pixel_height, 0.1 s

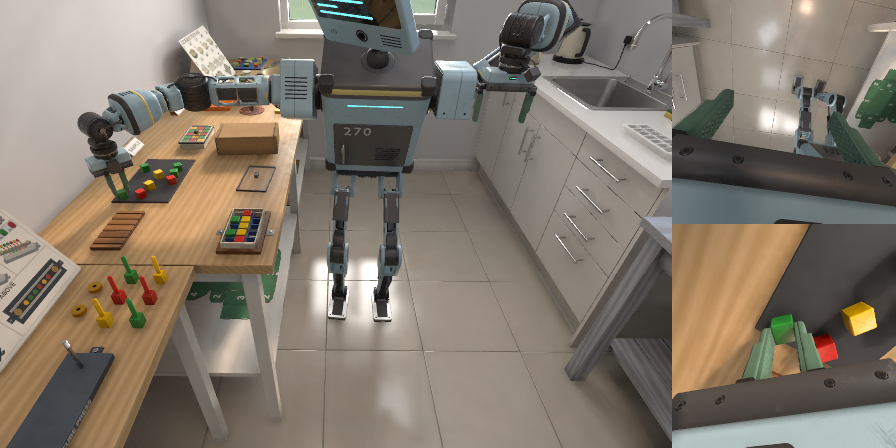R -674 638 1020, 0 100 1, 72 -1 69, 24. L 433 375 973, 0 100 0, -100 0 6, 110. Base. Camera 675, 0 60 80, 100 -1 0

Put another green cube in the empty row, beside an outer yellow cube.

R119187043500500500497 L498116299 B500500500
